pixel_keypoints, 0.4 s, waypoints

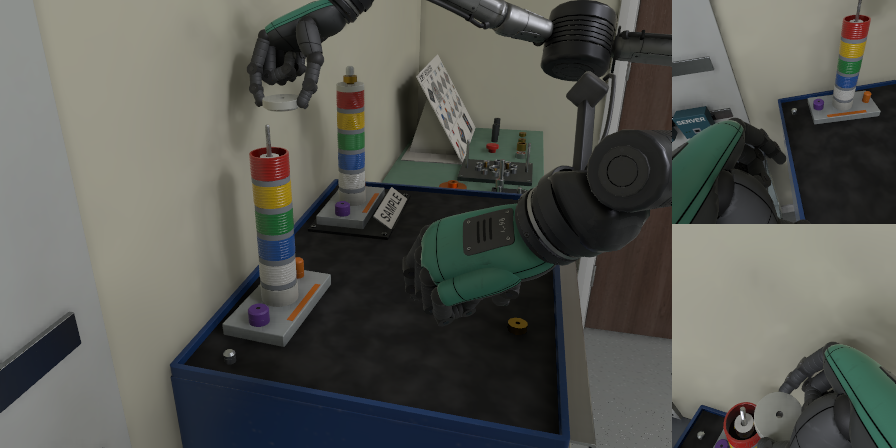R -73 -164 771, -14 99 -7, -94 -11 31, 30, tips 16 14 124, 15 72 125, 7 45 63, -11 42 56, -22 42 51. L 113 63 554, 10 58 81, 99 4 -14, 40, tips 15 -9 125, 15 -84 126, 6 -43 74, -10 -40 66, -21 -39 60. Base. Camera 461, -3 -91 -41

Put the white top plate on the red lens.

R449181480447318483423316477t501517497i502483496m500500500r500500500l501500500 L631487499656604498586599500t500500500i500500500m500500500r500500500l500500500 B500500500
